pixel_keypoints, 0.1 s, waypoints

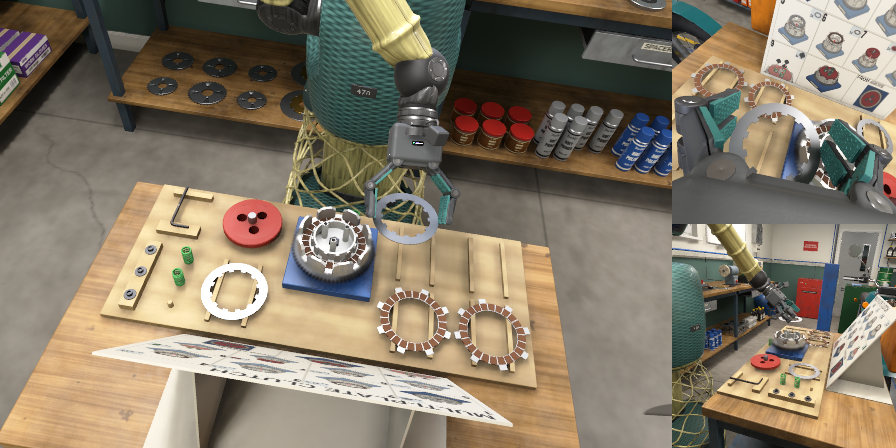R 114 -8 802, -9 100 1, -100 -9 -2, 106. Camera 752, 8 -62 -78

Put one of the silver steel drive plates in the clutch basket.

R514388489540509485464490492
